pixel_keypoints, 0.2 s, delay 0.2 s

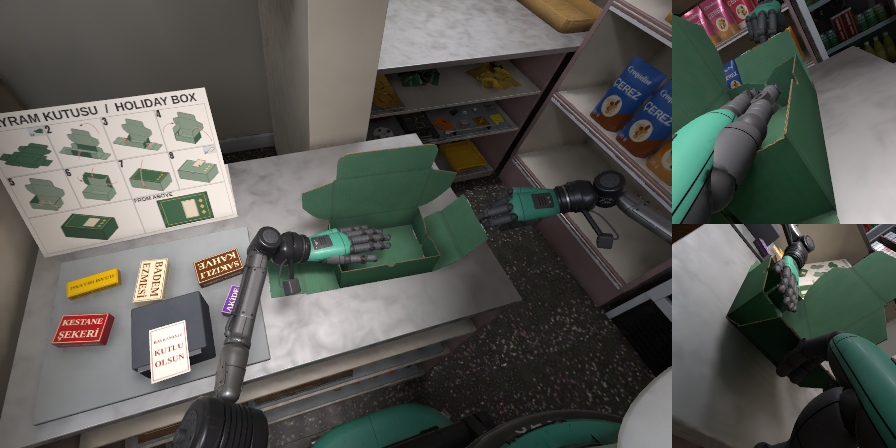R 365 4 794, -42 34 84, -90 -9 -42, 64, tips 15 8 124, 23 85 126, 6 88 126, -10 40 66, -22 39 60. L 37 102 779, 42 54 73, -85 52 10, 28, tips 51 -106 74, 27 -144 97, 4 -153 102, -18 -145 98, -40 -123 85. Base. Camera 696, 5 -58 -81

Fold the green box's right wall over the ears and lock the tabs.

R679477469634504463617495456t500511500i500492500m500491500r500500500l500500499 L490536522505583517524564516t499501500i500500500r500501500l500499499 B500500500
